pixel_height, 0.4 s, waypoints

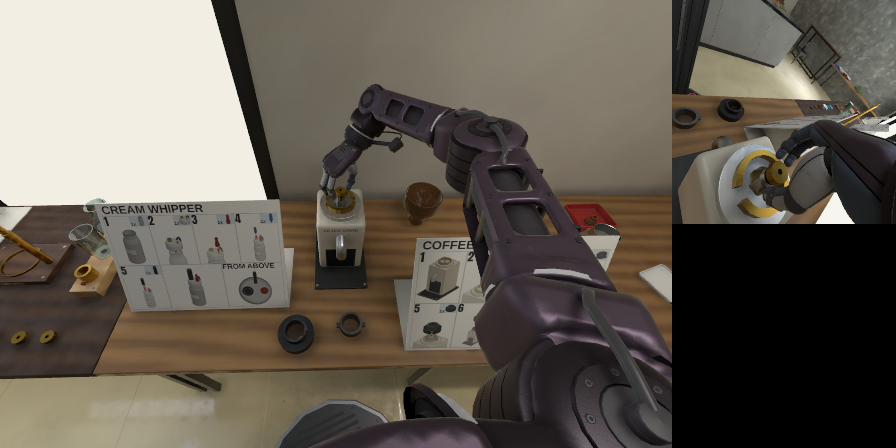R 10 462 473, 0 100 0, -84 0 -54, 32, tips 13 16 104, 20 61 105, 5 61 105, -9 34 55, -18 33 50. Base. Head -22 51. Camera 725, 0 78 62, 100 0 0

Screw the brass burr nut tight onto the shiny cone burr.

R340189264500500499498t500502500i500499500m501499500r500500500l500500500 B500500500 E502500
